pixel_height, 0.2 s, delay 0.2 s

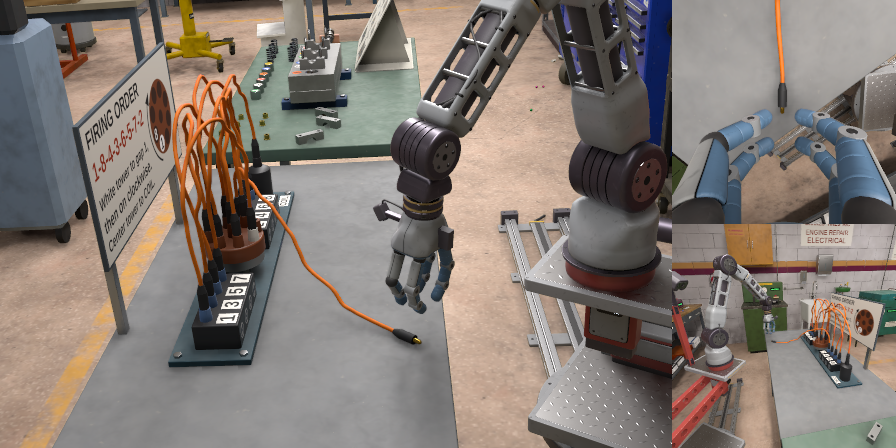R 81 677 1129, -6 100 6, 66 0 76, 24, tips 18 -20 147, 18 20 146, -18 20 146, -18 -20 147. Base. Camera 773, -3 43 90, 100 8 0

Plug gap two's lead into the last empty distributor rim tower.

R415298087498501499501t500500500i500501500m500500500r500499500 B500500500
